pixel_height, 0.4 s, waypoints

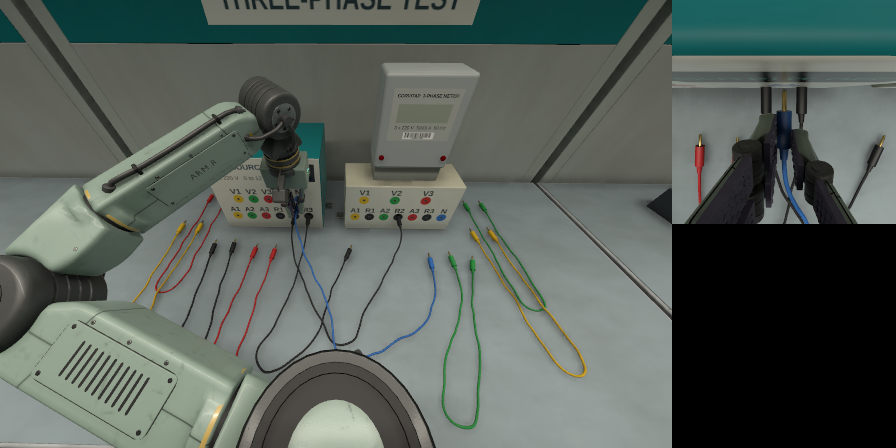R -97 361 408, 0 98 21, 100 0 -2, 11. Base. Head 0 46. Camera 487, 0 72 70, 100 0 0

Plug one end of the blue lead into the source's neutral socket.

R296201126500500500489 B500500500
